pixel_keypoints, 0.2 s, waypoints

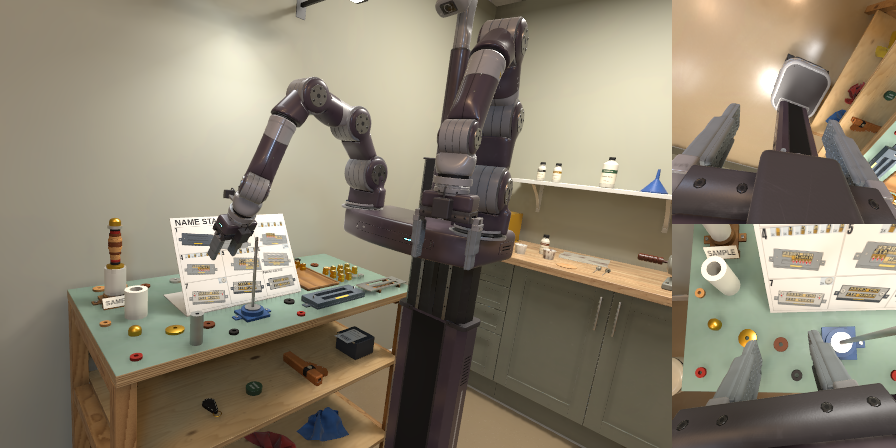R -306 75 1027, -49 72 49, 62 -11 78, 52. L 204 62 730, -9 98 18, -80 -18 57, 94. Base. Camera 1363, 10 -98 -18

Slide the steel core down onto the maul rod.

R398524480365572474387562481 L613454499577537500634557500 B500500500
